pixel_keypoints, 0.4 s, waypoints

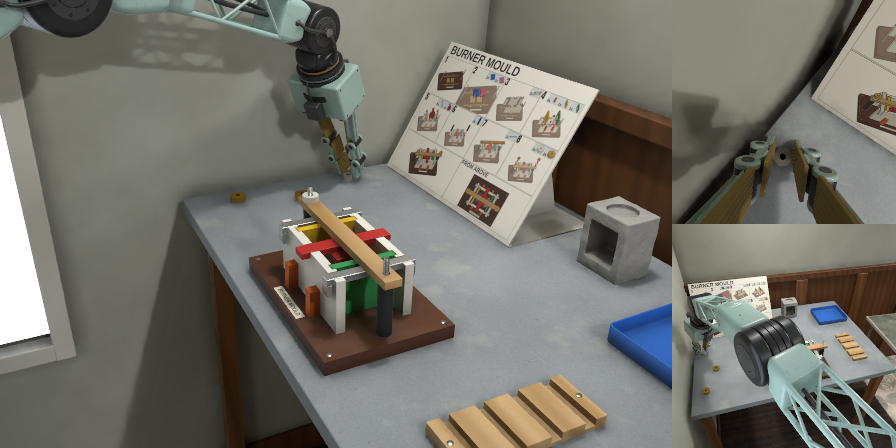R 28 -128 1448, 23 67 71, 82 26 -50, 25. Base. Camera 571, 0 -89 -45

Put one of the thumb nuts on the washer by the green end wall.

R499342497505404495519409499 B500500500
